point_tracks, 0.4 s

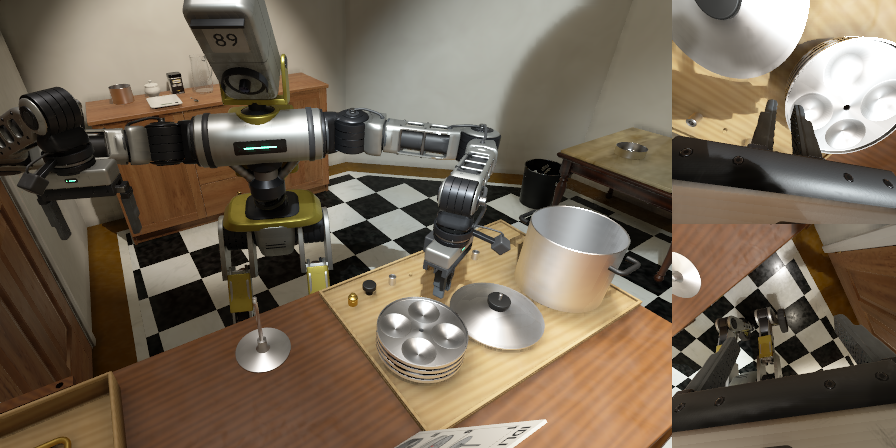R -417 8 693, 2 84 55, -99 9 -11, 110. L 211 126 779, 1 83 55, -63 43 -65, 18. Base. Camera 638, -2 -84 -55
0: (73.4, 165.5, 0.627)
1: (137.7, 224.2, 0.700)
2: (60.4, 230.9, 0.686)
10: (450.3, 237.4, 0.712)
11: (436.7, 291.7, 0.766)
12: (445.4, 281.5, 0.791)
base: (0.000, 0.000, 0.000)

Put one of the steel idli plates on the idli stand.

0: (73.4, 165.5, 0.627)
1: (137.7, 224.3, 0.700)
2: (60.4, 231.0, 0.686)
10: (451.8, 240.3, 0.714)
11: (438.8, 294.5, 0.767)
12: (447.0, 284.1, 0.792)
